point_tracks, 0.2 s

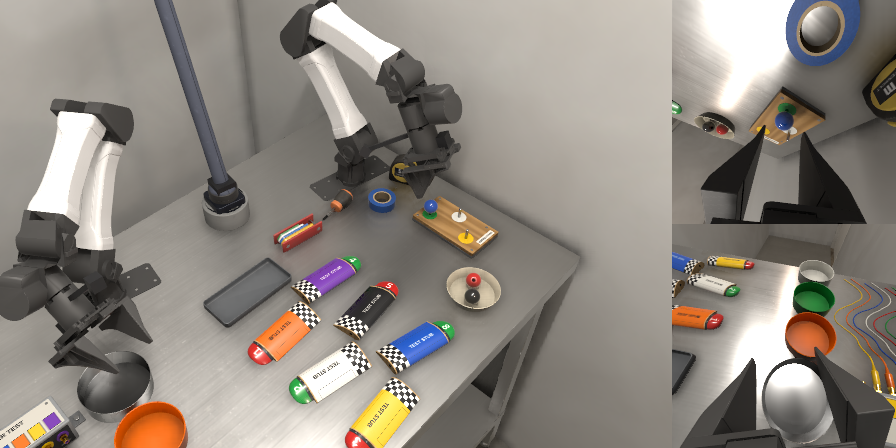R -329 205 984, 64 76 9, -43 45 -78, 75. L 183 -77 1309, 37 83 42, 42 -56 72, 46. Camera 942, 0 -72 -70
0: (78.4, 294.6, 0.973)
1: (149.0, 333.4, 1.021)
2: (108.1, 370.0, 0.946)
10: (402.4, 136.8, 1.259)
11: (425.8, 178.9, 1.333)
12: (415.9, 194.8, 1.286)

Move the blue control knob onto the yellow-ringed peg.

10: (406.3, 145.0, 1.266)
11: (429.2, 186.3, 1.340)
12: (419.6, 202.5, 1.293)
